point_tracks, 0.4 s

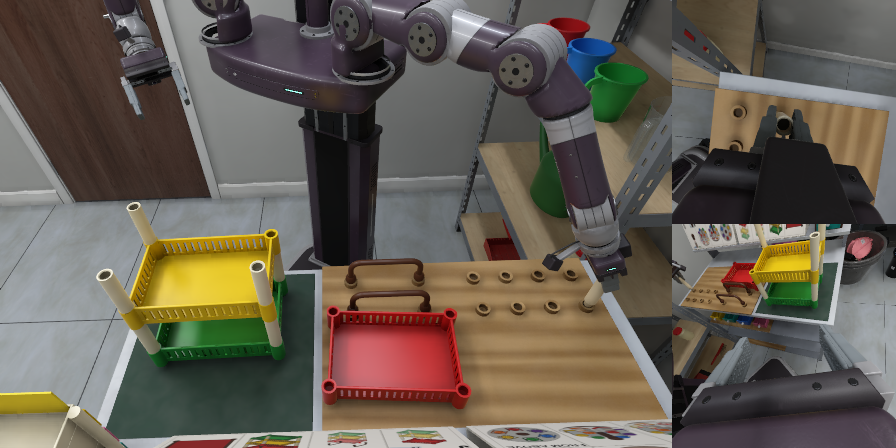R -391 -268 957, 40 91 -9, -90 38 -21, 94. L 547 113 855, 51 62 60, -2 71 -71, 23. Base. Camera 803, -3 -71 -71
0: (142.7, 57.6, 0.968)
1: (186.3, 96.2, 0.969)
2: (136.4, 112.2, 0.945)
10: (598.1, 243.9, 0.783)
11: (610.6, 287.4, 0.840)
12: (601.4, 270.5, 0.871)
base: (0.000, 0.000, 0.000)

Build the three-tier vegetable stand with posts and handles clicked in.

0: (142.7, 57.5, 0.968)
1: (186.3, 96.1, 0.969)
2: (136.4, 112.1, 0.945)
10: (585.5, 230.5, 0.737)
11: (597.5, 274.6, 0.800)
12: (594.0, 266.4, 0.814)
